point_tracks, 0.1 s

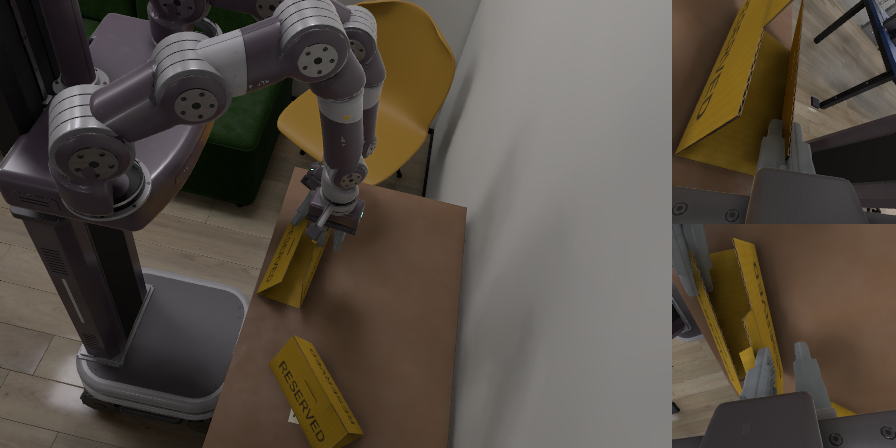R -12 33 1174, -12 59 80, 95 31 -8, 21. L -80 -4 1291, -58 80 -12, -73 -58 -36, 5. Base. Camera 1083, 13 -59 -80
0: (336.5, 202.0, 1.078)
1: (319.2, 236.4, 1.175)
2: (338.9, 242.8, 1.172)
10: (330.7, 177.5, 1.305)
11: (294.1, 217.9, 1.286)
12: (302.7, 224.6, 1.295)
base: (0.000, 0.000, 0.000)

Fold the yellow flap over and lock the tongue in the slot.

0: (317.1, 198.0, 1.087)
1: (301.1, 232.4, 1.184)
2: (320.8, 238.9, 1.181)
10: (330.6, 177.6, 1.305)
11: (294.8, 218.7, 1.287)
12: (301.9, 224.1, 1.295)
